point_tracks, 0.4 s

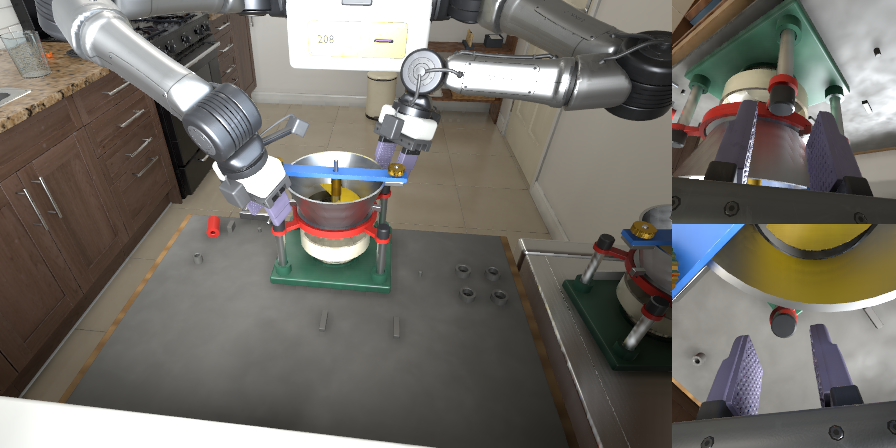R -107 -27 644, 21 59 78, 81 35 -47, 40. L 104 -105 752, -27 87 40, 62 48 -62, 40. Base. Camera 549, 0 -79 -61
0: (238.6, 152.0, 0.550)
1: (254.8, 200.2, 0.658)
2: (282.1, 212.6, 0.630)
10: (412.8, 102.6, 0.704)
11: (402.2, 173.0, 0.733)
12: (379.4, 160.4, 0.771)
base: (0.000, 0.000, 0.000)

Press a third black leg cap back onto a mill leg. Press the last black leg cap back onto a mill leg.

0: (241.5, 152.6, 0.553)
1: (257.3, 200.2, 0.661)
2: (284.3, 212.9, 0.633)
10: (412.6, 102.3, 0.703)
11: (402.0, 172.8, 0.733)
12: (379.2, 160.1, 0.771)
